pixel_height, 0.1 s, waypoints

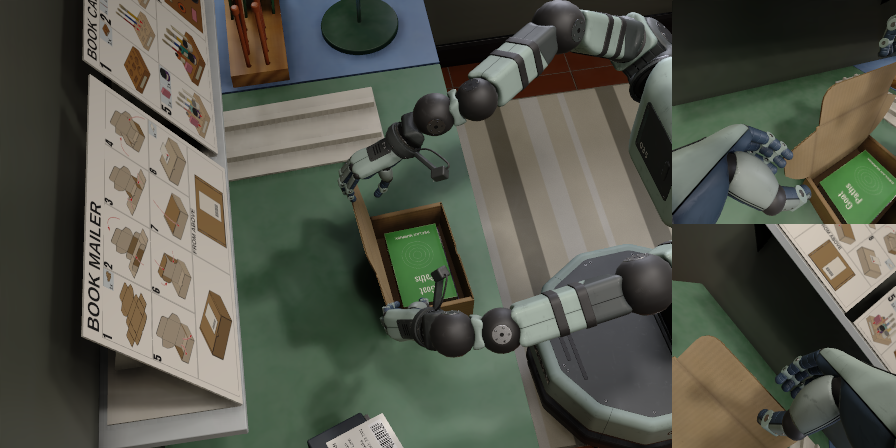R -39 1342 957, -17 98 -7, -96 -18 -20, 33, tips 12 17 104, 17 62 105, 4 62 105, -11 63 102. L 30 1423 776, 20 68 71, 95 -32 5, 33, tips 13 -17 104, 18 -62 105, 3 -63 105, -11 -63 102. Base. Camera 1653, -6 83 55, 100 7 0

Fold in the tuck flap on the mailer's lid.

R361194306500500500499t500500500i500499500m500500499r500501500 L408304230500500500501t500500500i500499500m500500500r500500500 B500500500
